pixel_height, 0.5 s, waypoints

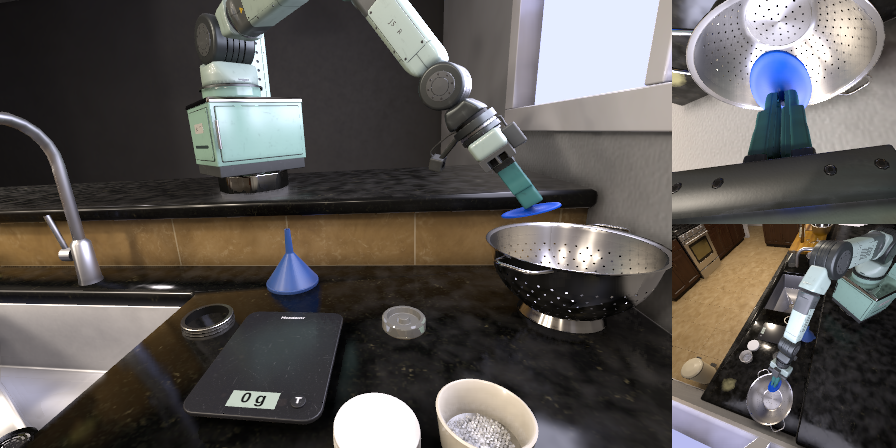R 302 118 513, 53 80 -26, 45 0 89, 5. Camera 315, -2 27 96, 100 6 0

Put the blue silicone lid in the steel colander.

R562229146496517495495
